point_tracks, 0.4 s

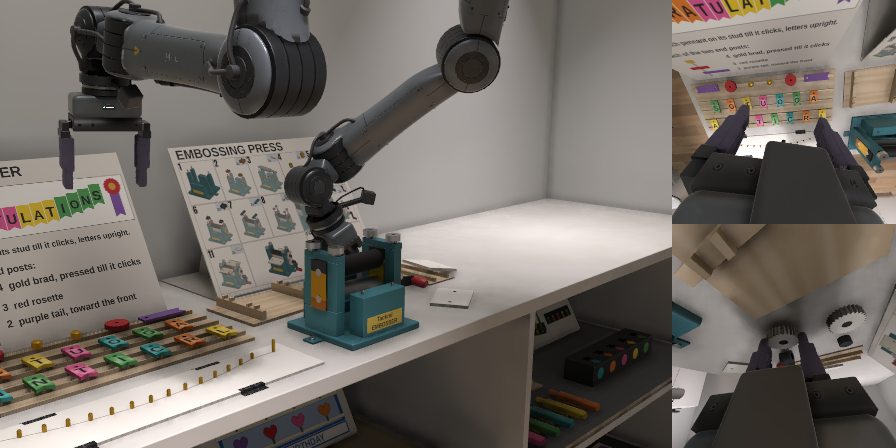R 41 103 1441, 43 82 38, -45 -17 87, 39. L -338 -67 1129, -8 96 27, 88 -6 46, 94. Base. Camera 413, 1 -98 -20
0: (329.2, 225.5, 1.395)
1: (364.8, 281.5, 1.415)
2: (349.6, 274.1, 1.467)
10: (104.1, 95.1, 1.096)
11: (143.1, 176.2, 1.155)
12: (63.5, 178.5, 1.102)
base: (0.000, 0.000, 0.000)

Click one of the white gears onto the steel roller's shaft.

0: (379.4, 207.1, 1.372)
1: (400.7, 272.0, 1.379)
2: (383.2, 268.8, 1.419)
10: (104.6, 95.3, 1.097)
11: (143.6, 176.4, 1.155)
12: (64.0, 178.7, 1.102)
